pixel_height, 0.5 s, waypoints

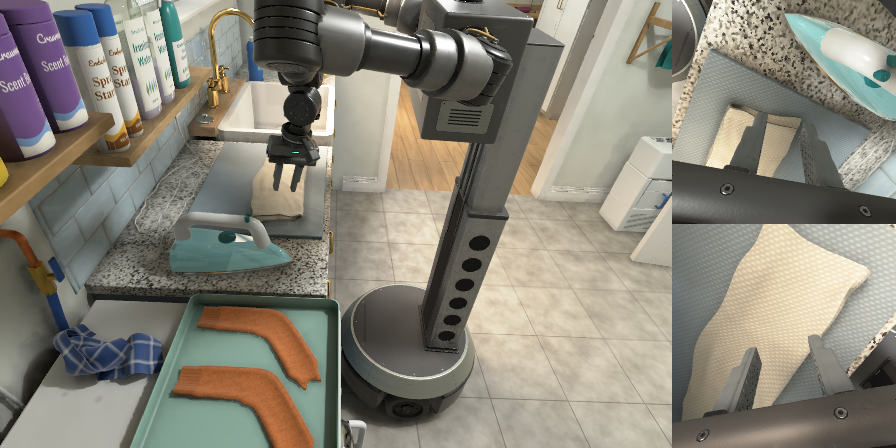R -101 563 1197, -21 98 0, 74 15 66, 47. L -100 510 817, -21 98 0, -94 -20 -29, 33. Base. Camera 681, 3 61 80, 100 -5 0

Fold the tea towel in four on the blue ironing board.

R280140146509420482515 L265173235504474486507 B500500501
